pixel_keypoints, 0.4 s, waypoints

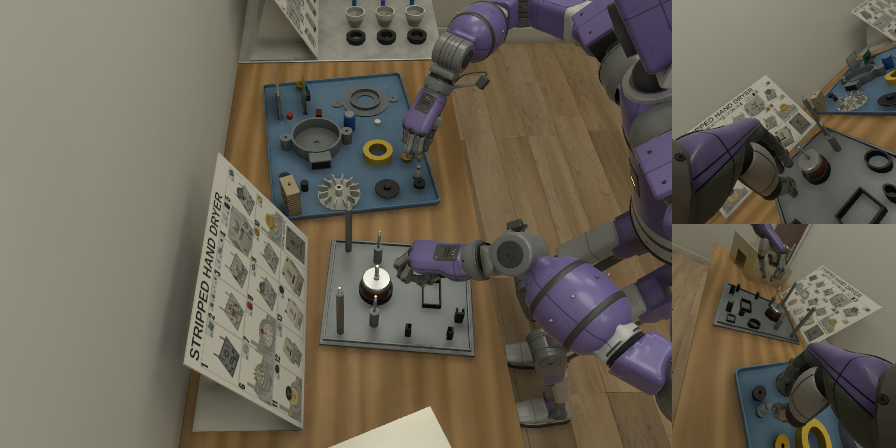R 193 -165 1337, 1 63 77, -63 60 -48, 18, tips 15 31 124, 23 64 125, 6 65 125, -10 40 65. L 145 97 1070, -23 54 81, 91 41 -1, 12, tips 15 -33 125, 23 -60 126, 6 -61 125, -10 -40 66. Base. Camera 1027, -1 -63 -78

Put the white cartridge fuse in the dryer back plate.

R589329501590383503578398500t499497500i501501500m500501501r500500501 L603527500588585500570572500t500501500i500501499m500500500r500500500 B500500500
